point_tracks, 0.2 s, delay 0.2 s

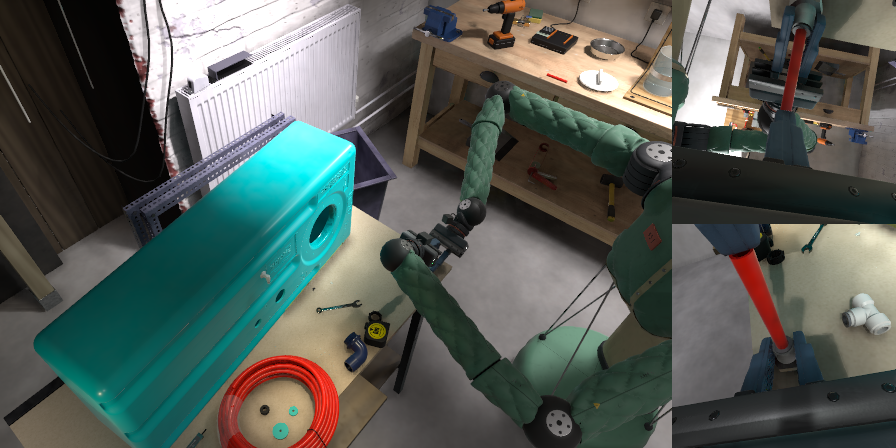R 285 125 1475, -63 78 -5, -70 -54 47, 22. L 283 56 1392, 61 -12 78, -70 -55 46, 0. Camera 1209, 2 -67 -74
0: (452.8, 233.3, 1.481)
1: (434.1, 267.9, 1.466)
2: (423.2, 260.0, 1.485)
10: (413.2, 249.1, 1.298)
11: (430.8, 240.4, 1.397)
12: (436.3, 244.3, 1.387)

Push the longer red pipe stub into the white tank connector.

0: (453.1, 233.1, 1.481)
1: (431.5, 265.7, 1.470)
2: (426.2, 261.9, 1.480)
10: (412.8, 252.6, 1.314)
11: (430.0, 244.4, 1.413)
12: (435.5, 248.3, 1.403)
